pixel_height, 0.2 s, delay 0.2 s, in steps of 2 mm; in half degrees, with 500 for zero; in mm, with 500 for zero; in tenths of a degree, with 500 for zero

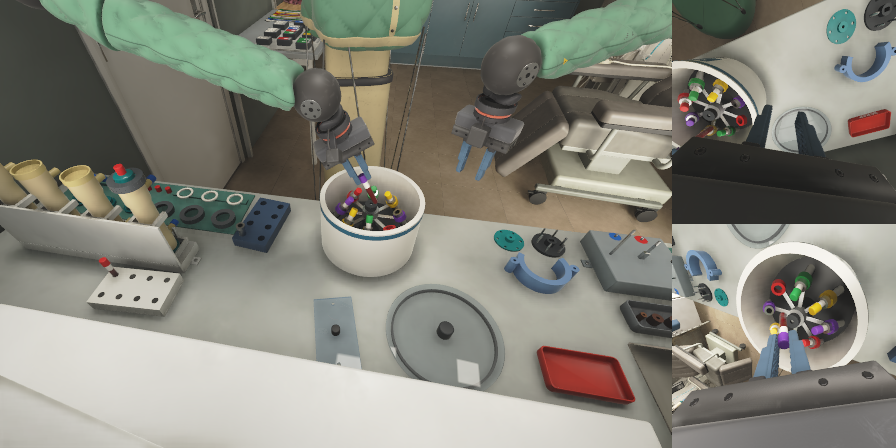R 60 423 558, 45 89 6, -88 45 -17, 15. L 290 393 544, 1 100 0, 74 -1 -67, 33. Base. Camera 1429, 0 72 70, 100 -1 0

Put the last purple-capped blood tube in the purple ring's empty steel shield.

R383181489500500496485 L470169518 B500500500
